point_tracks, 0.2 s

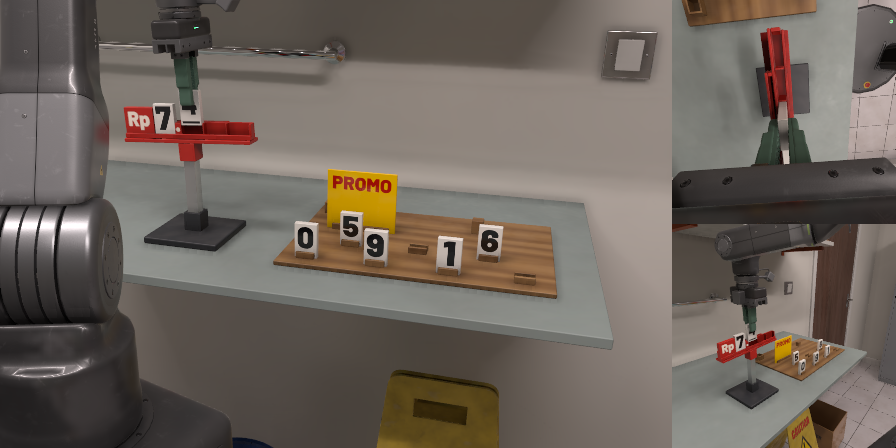R -235 -203 1099, 4 95 32, -27 32 -91, 9. Camera 419, 2 -94 -34
0: (179.8, 18.0, 1.060)
1: (192.5, 94.7, 1.112)
2: (184.2, 97.5, 1.085)

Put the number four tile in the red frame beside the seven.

0: (180.1, 19.0, 1.060)
1: (191.5, 96.1, 1.108)
2: (185.8, 98.1, 1.090)
